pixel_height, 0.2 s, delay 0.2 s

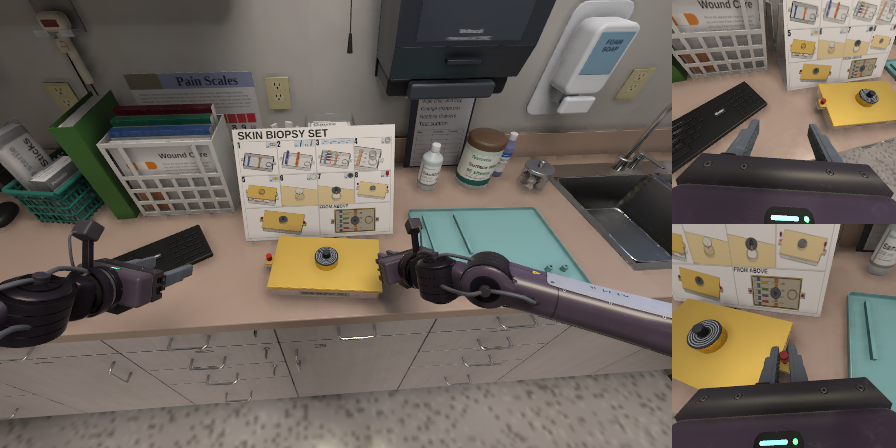R 121 549 421, -25 64 72, 94 0 33, 12. L -317 445 316, 18 64 74, 97 0 -23, 69. Base. Head -3 46. Camera 624, 0 72 69, 100 0 0

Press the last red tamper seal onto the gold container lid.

R385258065500500500488 B500500500 E500500
